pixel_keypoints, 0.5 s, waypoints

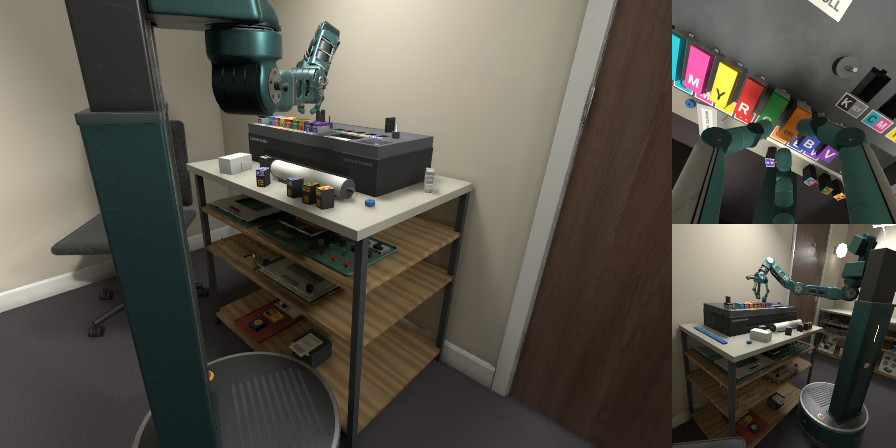R -108 -403 1242, -13 92 37, 71 35 -62, 33, tips 0 -24 153, 22 13 153, -22 13 153. Base. Camera 1107, 2 -92 -38

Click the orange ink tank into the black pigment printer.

R471273498467328493472329504t500510499i489494499m511494499 B500500500
